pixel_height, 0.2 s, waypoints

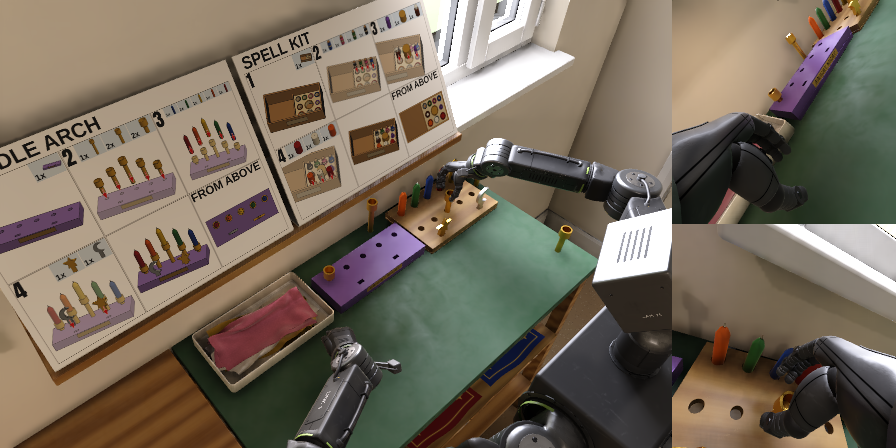R 290 982 1070, -23 97 -10, -36 1 93, 41, tips 12 12 104, 20 67 105, 5 66 105, -8 34 55, -18 33 50. L 19 1022 608, -4 99 16, 23 17 -96, 38, tips 13 -14 105, 18 -64 105, 3 -64 105, -10 -65 102, -23 -67 92. Base. Camera 1091, 0 72 70, 100 0 0

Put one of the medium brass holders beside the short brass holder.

R451188103500501500501t500500500i500500500m500499500l500500500 L344354069500500500501t500500500i500500500m500500500r500501500l500500500 B500500500
